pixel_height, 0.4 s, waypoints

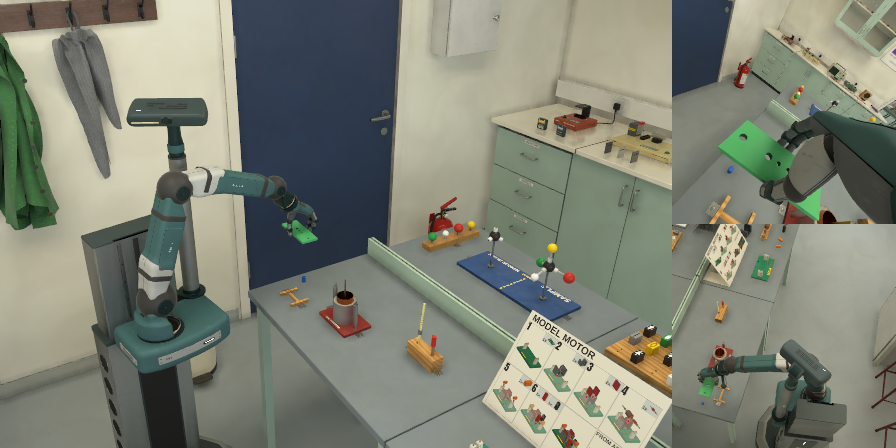R -114 1028 1956, -7 99 12, 85 0 52, 53, tips 15 10 124, 24 77 125, 6 77 125. Base. Camera 1281, 0 46 89, 100 -1 0

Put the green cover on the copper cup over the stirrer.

R299229253500500500485t502521498i499491499m500489497 B537500500
